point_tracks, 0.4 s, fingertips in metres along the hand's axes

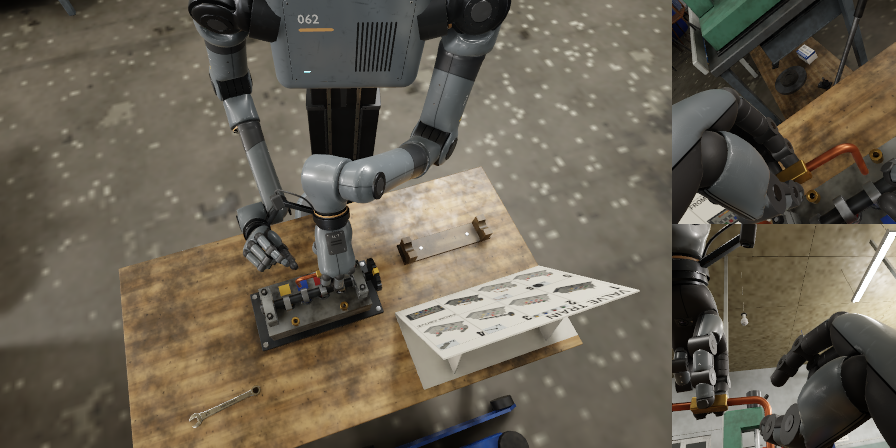R -104 84 826, 71 61 -35, -38 -8 -92, 14, tips 17 25 124, 25 68 125, 6 44 75, -13 40 67. L -20 96 790, -9 40 91, -27 -89 36, 9, tips 17 -33 123, 25 -58 125, 6 -59 125, -13 -42 57. Base. Camera 1819, 0 -43 -90
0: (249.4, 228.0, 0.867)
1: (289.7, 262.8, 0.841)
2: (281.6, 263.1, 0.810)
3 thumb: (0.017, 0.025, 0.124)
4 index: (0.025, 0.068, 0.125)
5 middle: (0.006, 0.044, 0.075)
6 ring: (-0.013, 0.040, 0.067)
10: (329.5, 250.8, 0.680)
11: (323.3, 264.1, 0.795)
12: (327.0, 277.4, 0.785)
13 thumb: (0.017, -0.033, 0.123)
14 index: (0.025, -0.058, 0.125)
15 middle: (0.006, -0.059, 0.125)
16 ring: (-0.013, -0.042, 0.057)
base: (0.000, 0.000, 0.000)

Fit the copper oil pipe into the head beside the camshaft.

0: (229.6, 229.1, 0.834)
1: (268.1, 271.0, 0.829)
2: (260.6, 273.3, 0.797)
3 thumb: (0.017, 0.026, 0.124)
6 ring: (-0.013, 0.040, 0.066)
10: (323.5, 267.8, 0.694)
11: (318.2, 284.3, 0.804)
12: (320.7, 293.4, 0.796)
13 thumb: (0.019, -0.051, 0.117)
14 index: (0.024, -0.048, 0.122)
15 middle: (0.006, -0.051, 0.121)
16 ring: (-0.013, -0.041, 0.057)
